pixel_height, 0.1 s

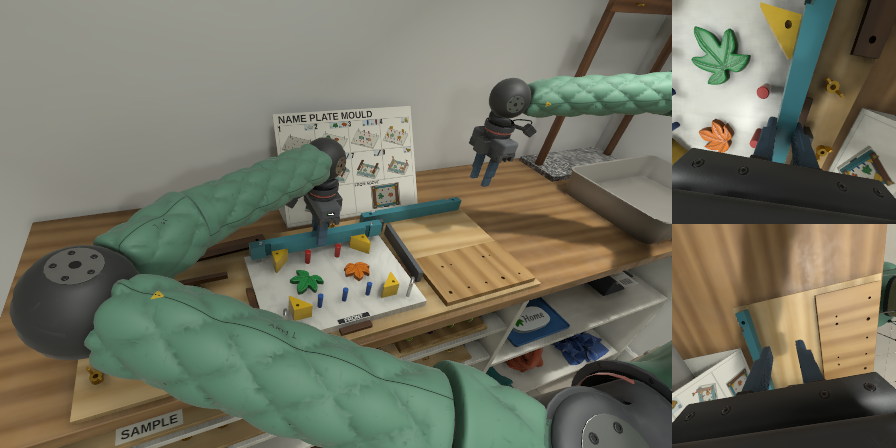R 422 466 859, 0 100 0, 38 0 -92, 33. L 11 575 702, 0 100 0, -38 0 93, 21. Camera 647, 6 60 80, 100 -9 0

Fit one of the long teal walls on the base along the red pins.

R480177181 L318238066500500500479
